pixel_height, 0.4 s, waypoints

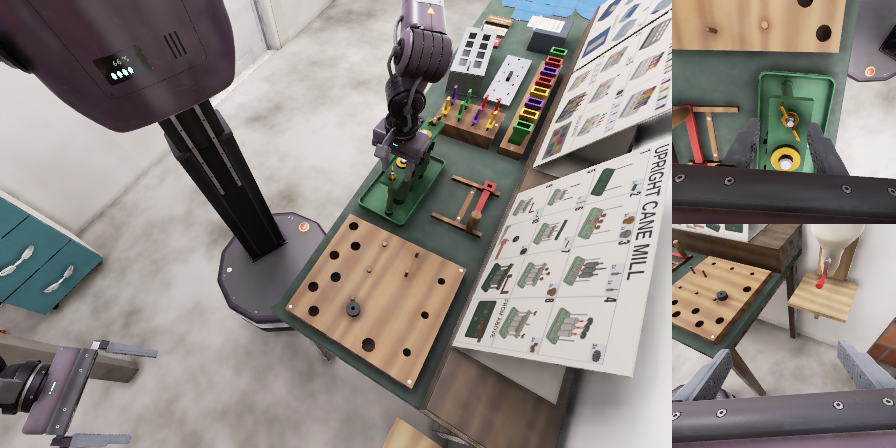R -371 553 27, 82 57 -4, -5 0 -100, 110. L 91 603 496, 0 100 0, -81 0 59, 49. Base. Camera 766, -8 86 51, 100 9 0

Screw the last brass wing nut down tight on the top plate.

R135394213 L392171164501500500500 B500500500
